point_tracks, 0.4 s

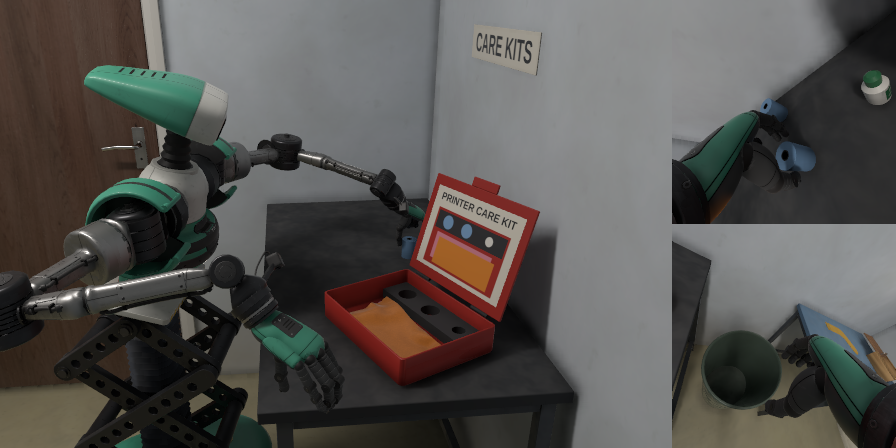R -43 254 864, 9 94 34, 90 7 -42, 70, tips 15 4 125, 21 89 125, 4 90 126, -12 90 122, -28 92 108. L 223 48 1671, -5 85 52, -94 14 -32, 57, tips 15 -11 124, 24 -83 126, 6 -84 125, -10 -40 66, -22 -39 60. Base. Camera 716, 0 -93 -37
0: (298.8, 319.9, 0.823)
1: (281.9, 382.9, 0.882)
2: (333.6, 394.3, 0.845)
3: (0.015, 0.004, 0.125)
4: (0.021, 0.089, 0.125)
5: (0.004, 0.090, 0.126)
6: (-0.012, 0.090, 0.122)
7: (-0.028, 0.092, 0.108)
10: (414.9, 203.9, 1.609)
11: (398.2, 241.0, 1.659)
12: (421.5, 237.2, 1.684)
13: (0.015, -0.011, 0.124)
14: (0.024, -0.083, 0.126)
15: (0.006, -0.084, 0.125)
16: (-0.010, -0.040, 0.066)
17: (-0.022, -0.039, 0.060)
base: (0.000, 0.000, 0.000)

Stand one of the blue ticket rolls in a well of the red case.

0: (298.9, 320.0, 0.823)
1: (282.0, 383.0, 0.882)
2: (333.7, 394.3, 0.845)
10: (414.9, 205.3, 1.611)
11: (399.9, 242.0, 1.662)
12: (419.8, 238.7, 1.683)
13: (0.015, -0.013, 0.124)
14: (0.024, -0.074, 0.126)
15: (0.006, -0.075, 0.125)
16: (-0.010, -0.041, 0.066)
17: (-0.021, -0.039, 0.060)
